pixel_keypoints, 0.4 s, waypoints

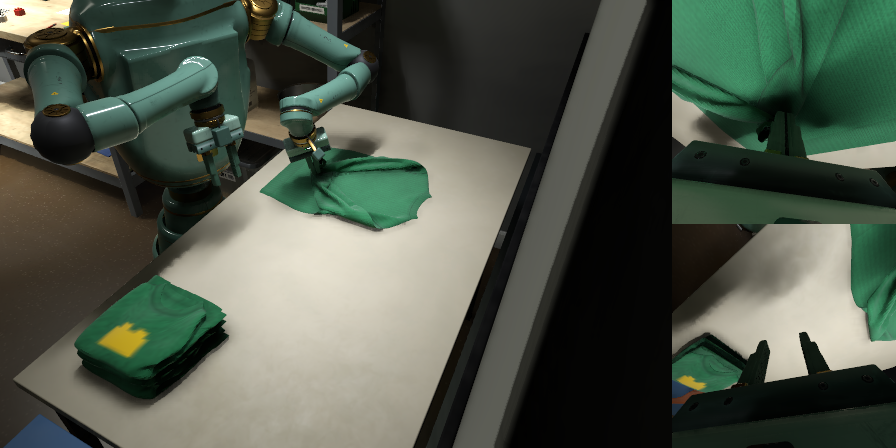R -241 -106 1059, 16 87 47, 73 -43 53, 43. L -57 -152 1325, 18 55 81, -95 32 0, 2. Base. Camera 763, 1 -77 -63

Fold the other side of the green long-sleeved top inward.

R375348500 L467374502476420502480417502 B500500500
